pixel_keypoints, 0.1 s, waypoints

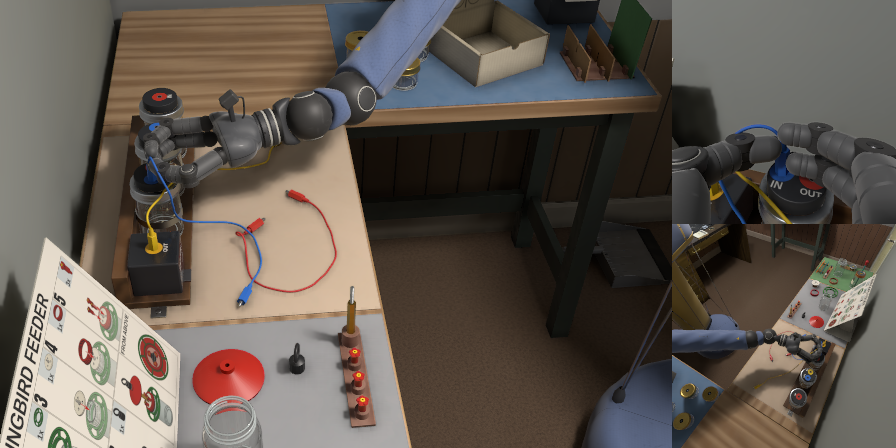R -288 -94 1282, -93 30 -22, -36 -60 71, 0, tips 0 -14 159, 15 4 159, -15 13 160. Camera 953, 1 -75 -66

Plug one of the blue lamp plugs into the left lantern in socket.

R389383506316421506314411506t500505497i500497498m500495497
